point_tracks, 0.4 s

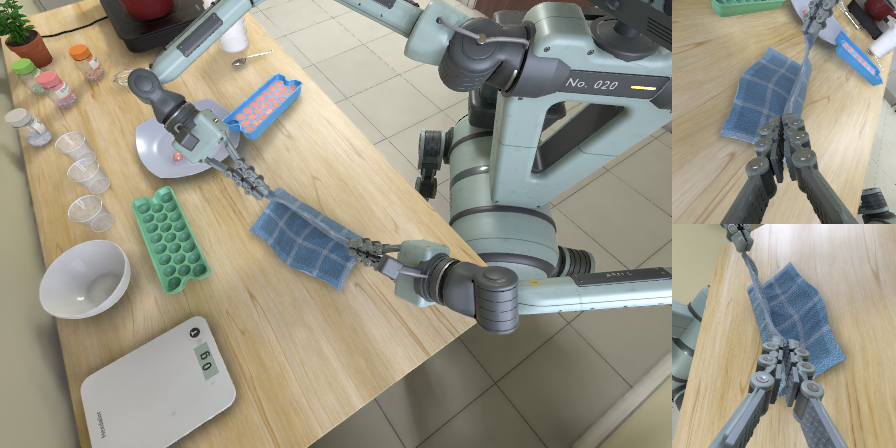R -150 -69 653, 66 64 39, -75 57 33, 4. L 40 43 583, -60 -19 78, 11 -98 -15, 1. Camera 1378, -2 -51 -86
0: (207.1, 142.0, 0.606)
1: (261.4, 183.8, 0.649)
2: (253.2, 191.2, 0.656)
10: (411.9, 267.7, 0.490)
11: (358.6, 241.7, 0.582)
12: (357.2, 253.7, 0.585)

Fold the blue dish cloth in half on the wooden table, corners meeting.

0: (205.3, 148.3, 0.610)
1: (258.6, 190.8, 0.651)
2: (249.7, 198.0, 0.661)
10: (407.9, 274.4, 0.495)
11: (354.0, 249.8, 0.586)
12: (353.5, 260.9, 0.589)
